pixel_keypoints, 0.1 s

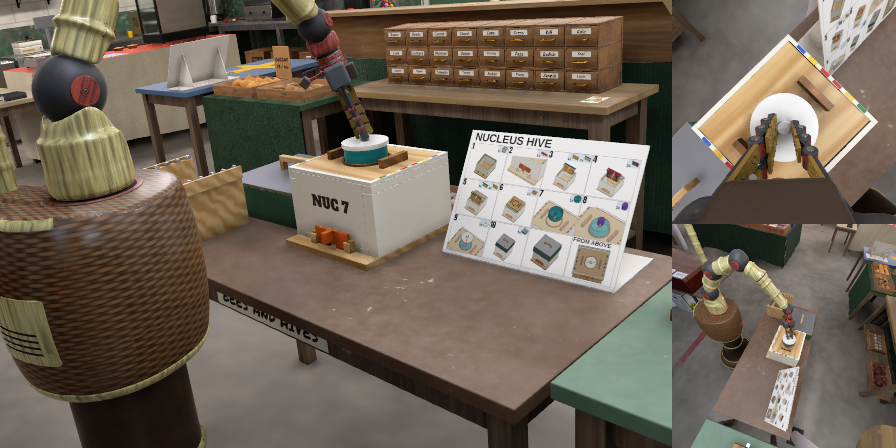R 66 -235 1749, 42 85 32, 1 34 -94, 22. Base. Camera 676, -12 -93 -35

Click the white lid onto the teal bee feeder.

R505294500525356504526363496 B500500500
